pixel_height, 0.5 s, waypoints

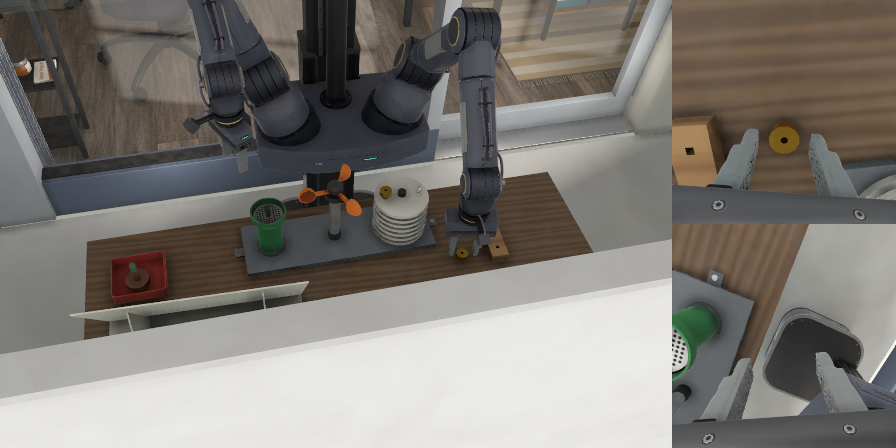R -218 1089 1092, 0 100 0, -63 0 78, 55. L 309 1235 949, -1 100 -1, -100 -1 0, 44. Base. Camera 1262, 1 77 64, 100 -1 0

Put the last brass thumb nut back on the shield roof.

R234158172 L461252013500501500472 B500500500
